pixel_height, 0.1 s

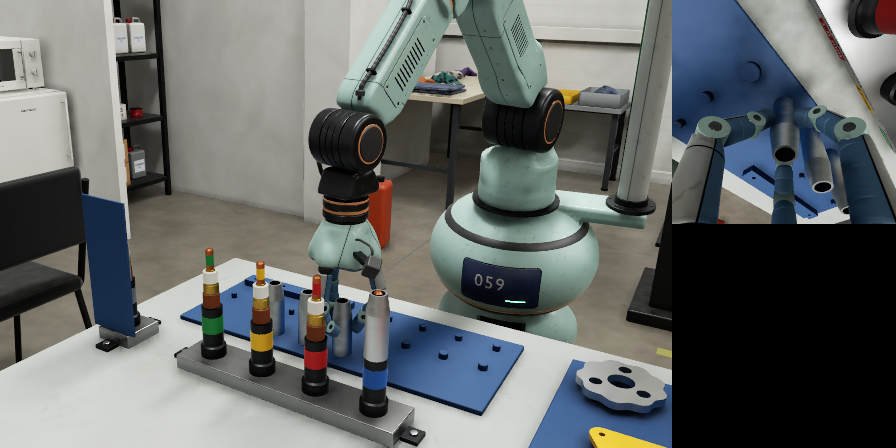R 18 414 816, 0 100 0, -99 0 16, 21, tips 0 -18 146, 16 9 146, -16 9 146. Base. Camera 469, 1 32 95, 100 -2 0

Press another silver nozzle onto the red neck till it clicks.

R342316062500500500485t500521488i470483479m529483480 B500500500
